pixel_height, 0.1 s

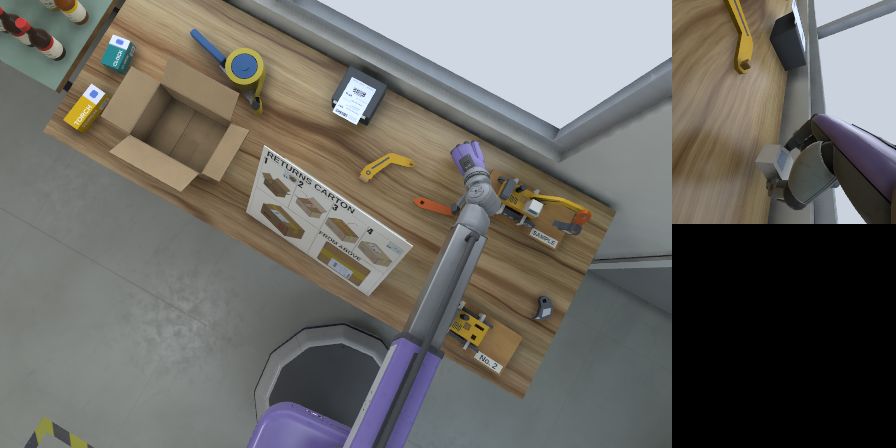R 377 1363 335, 44 83 34, -56 -4 82, 14, tips 15 22 122, 15 72 123, 7 32 72, -8 29 66, -17 31 57. Base. Camera 1416, 1 99 10, 100 -1 0

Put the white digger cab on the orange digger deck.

R470153080512503510486t501510497i501489498m500500497r500500498l501500500 B500500500
